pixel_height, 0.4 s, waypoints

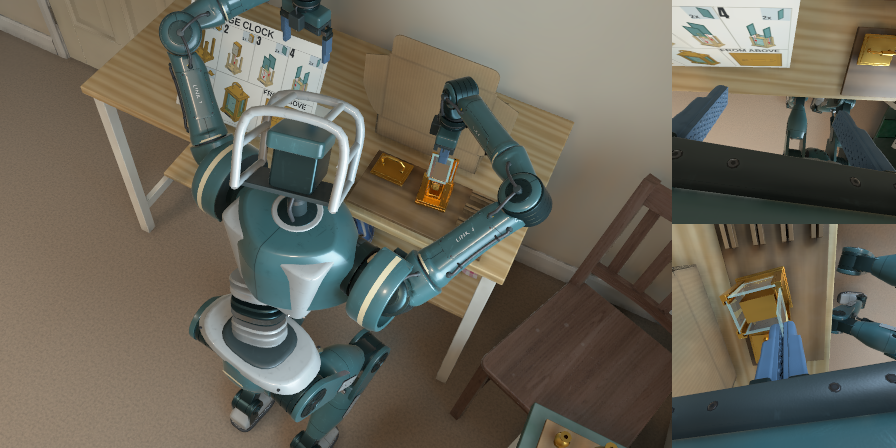R 308 1189 1013, 1 100 -1, -36 -1 -93, 2. L -27 1054 1232, 0 100 0, 79 0 -62, 110. Base. Camera 1401, 3 83 56, 100 -4 0

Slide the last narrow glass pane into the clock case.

R439170157500500500498 L305045347 B500500500
